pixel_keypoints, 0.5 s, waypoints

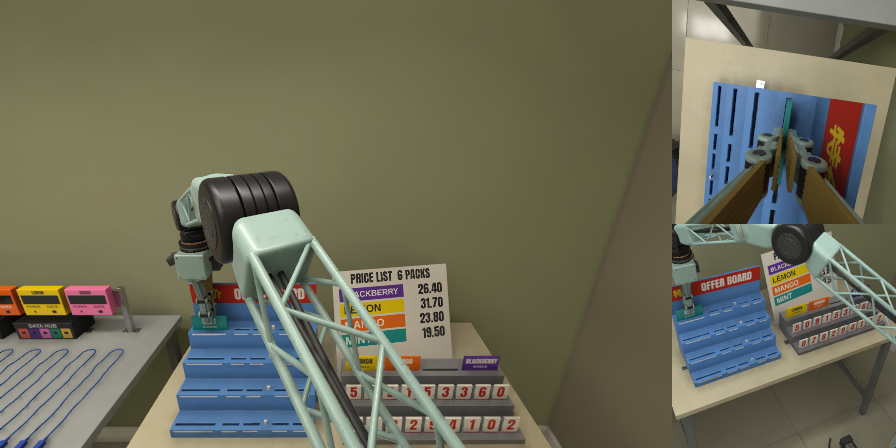R -396 288 955, 0 94 35, 0 -35 94, 4. Base. Camera 858, 0 -94 -34

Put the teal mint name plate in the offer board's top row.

R367586500370642494375631506 B500500500
